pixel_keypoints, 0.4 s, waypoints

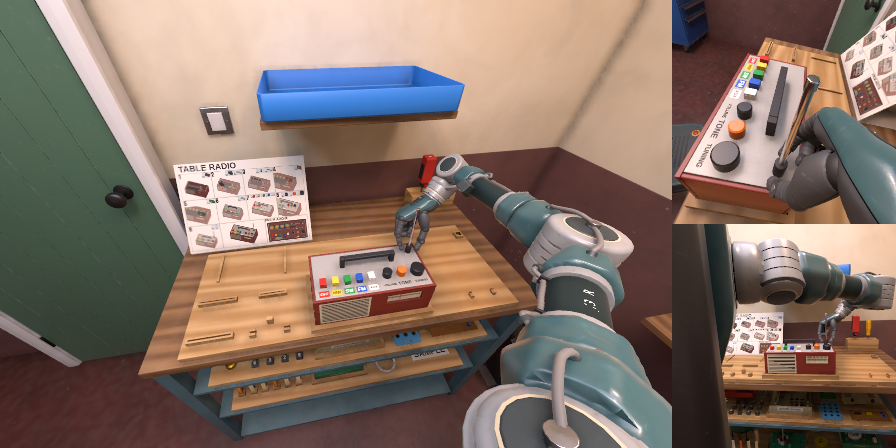R 199 58 675, -1 97 25, -100 -1 0, 13, tips 15 27 124, 15 67 126, 6 44 74, -10 40 66, -22 39 60. Base. Head -31 40. Camera 636, 0 -77 -64

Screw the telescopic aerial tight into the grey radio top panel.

R575465501576531500567530501t500505500i500493500m500500500r500500500l501500499 B500500500
